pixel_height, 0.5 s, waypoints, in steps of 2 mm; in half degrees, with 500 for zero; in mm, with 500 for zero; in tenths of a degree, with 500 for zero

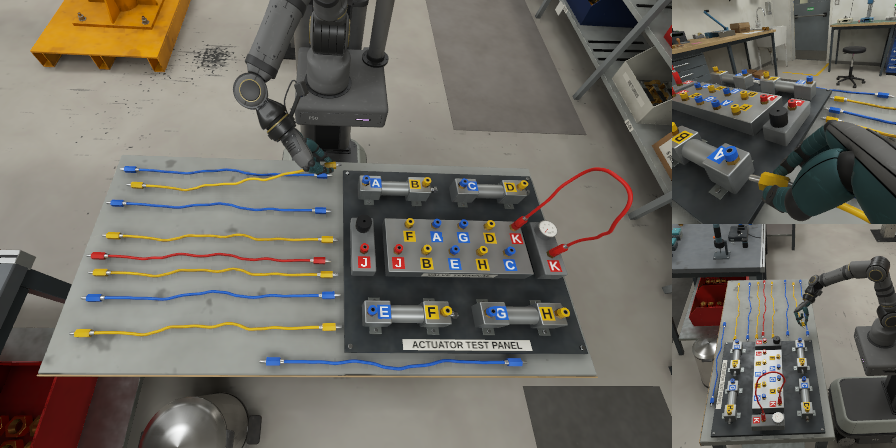R 13 573 433, 72 68 16, 14 8 -99, 2, tips 13 29 104, 13 51 105, 6 37 53. Base. Camera 1482, 5 89 44, 100 -5 0

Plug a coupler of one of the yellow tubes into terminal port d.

R371144475479449535498t504524490i505477489m500501499 B500500500
